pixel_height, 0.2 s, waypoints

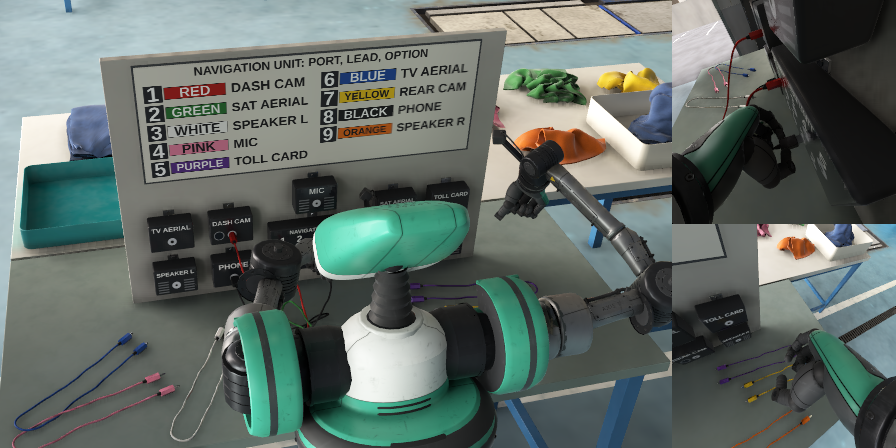R 387 1009 1495, -42 91 0, 56 26 79, 12, tips 17 28 106, 18 66 107, 6 43 75, -10 40 66, -21 39 60. L 12 1195 1534, -14 92 37, 96 3 29, 6, tips 18 -32 107, 19 -61 108, 7 -45 63, -11 -44 55, -22 -43 50. Base. Camera 1272, 2 57 82, 100 -3 0

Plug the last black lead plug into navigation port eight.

R502216264500500500501t500499500i500500499m500500500r500501500l500500500 L325268078501500500494t501492496i501510494m500500499r500500500l501500501 B500500500
